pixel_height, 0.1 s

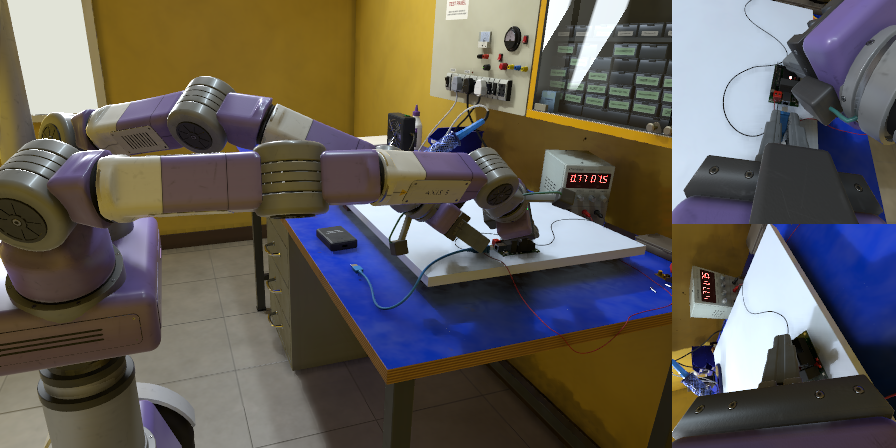R 351 328 848, 57 60 56, -2 69 -72, 0. L 252 336 825, 77 60 21, 26 0 -97, 12. Camera 419, 0 35 94, 100 0 0

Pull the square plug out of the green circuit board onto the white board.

R527241073497500503501 L475239085500500501488
